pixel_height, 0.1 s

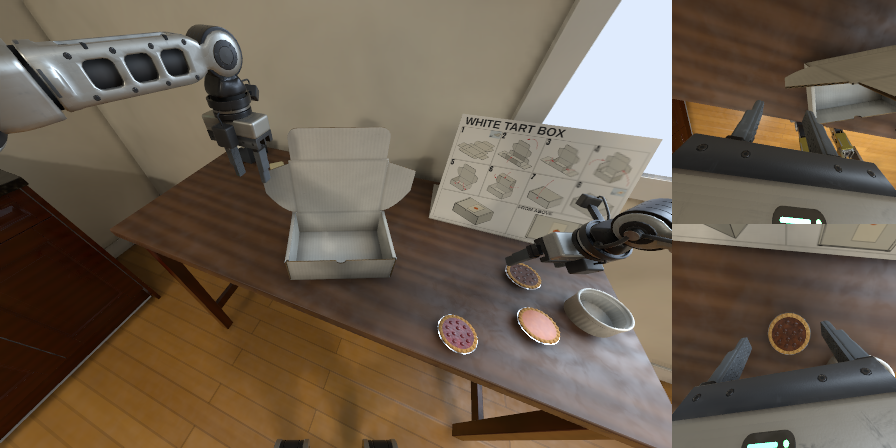R 454 425 294, 1 94 35, 100 0 -4, 98. L -181 270 417, 0 100 0, 93 0 -38, 55. Base. Head 0 46. Camera 494, 0 72 70, 100 0 0

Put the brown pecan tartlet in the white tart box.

R533262062 B500500500
